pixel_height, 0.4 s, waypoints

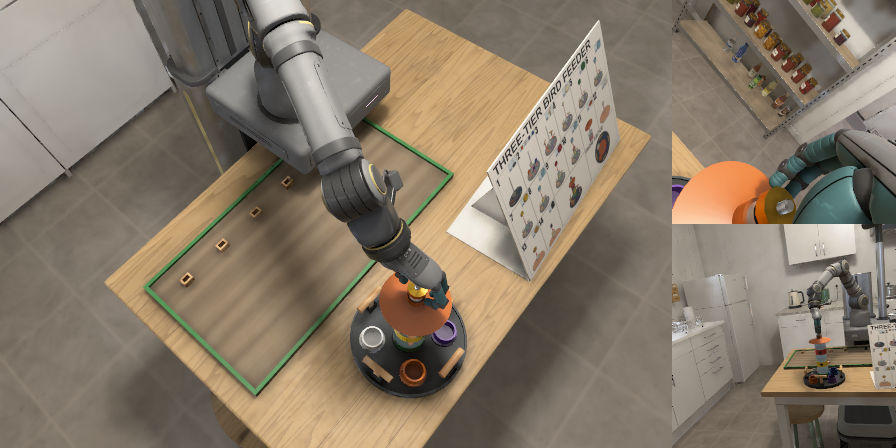R 72 735 281, -2 100 0, 79 2 -61, 34, tips 13 16 105, 20 62 105, 5 63 105. Base. Camera 1001, -6 88 47, 100 7 0

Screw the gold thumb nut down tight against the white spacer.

R417287269501410497500t500500500i500500500m500500500 B500500500
